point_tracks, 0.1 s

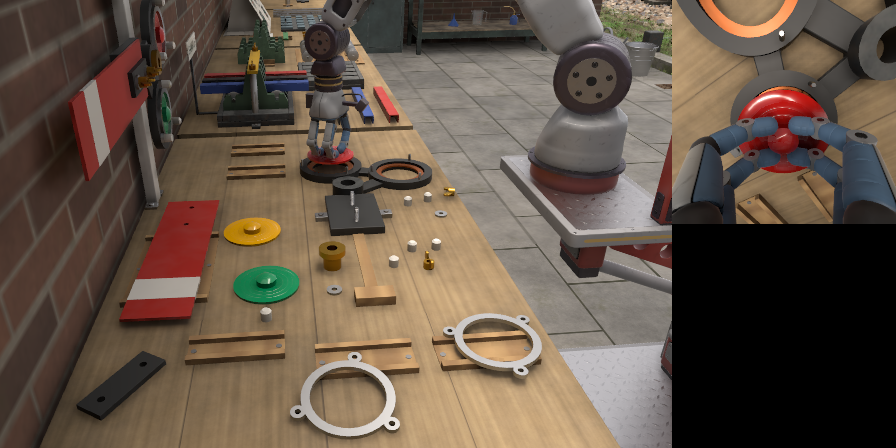R -13 -155 1328, 2 89 46, -41 43 -80, 10, tips 19 -13 131, 18 13 131, -18 11 131, -18 -12 131. Base. Camera 522, -1 -88 -47
0: (327.9, 101.2, 1.273)
1: (331.9, 151.6, 1.340)
2: (326.2, 156.0, 1.316)
3: (0.019, -0.013, 0.131)
4: (0.018, 0.013, 0.131)
5: (-0.018, 0.011, 0.131)
6: (-0.018, -0.012, 0.131)
base: (0.000, 0.000, 0.000)

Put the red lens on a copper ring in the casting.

0: (327.0, 108.3, 1.280)
1: (331.0, 158.9, 1.343)
2: (327.2, 162.0, 1.326)
3: (0.019, -0.007, 0.127)
4: (0.018, 0.001, 0.125)
5: (-0.018, 0.001, 0.125)
6: (-0.018, -0.001, 0.124)
